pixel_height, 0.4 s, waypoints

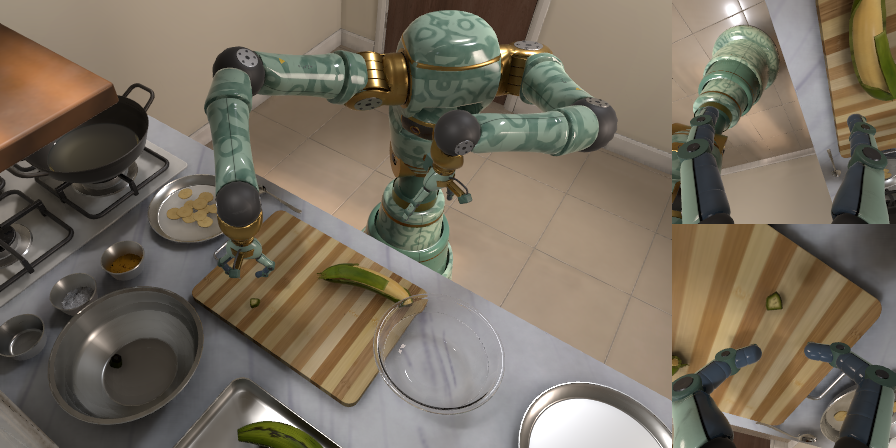R -137 731 506, -3 100 -5, -100 -3 6, 26, tips 0 -19 85, 0 17 85. L 174 659 608, -8 99 6, -85 -4 -53, 83, tips 0 50 96, 0 -49 97. Camera 812, 2 76 65, 100 -2 0

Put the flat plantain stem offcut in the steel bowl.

R250285070506494497505t500498499i500503499 L428205154
